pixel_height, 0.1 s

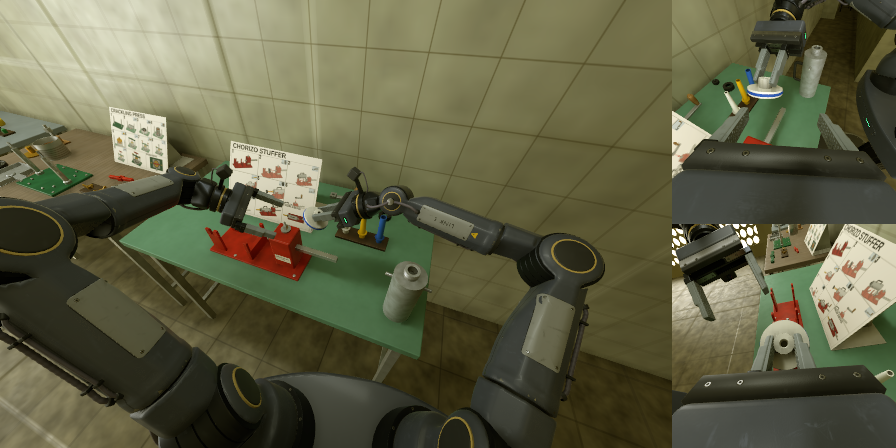R -46 459 482, -84 47 28, 37 11 92, 27. L -162 437 443, 88 48 1, -3 8 -100, 100. Base. Head 8 46. Camera 732, 0 72 69, 100 0 0

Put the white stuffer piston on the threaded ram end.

R309219277506491506473 L276218293501500501500 B500500500
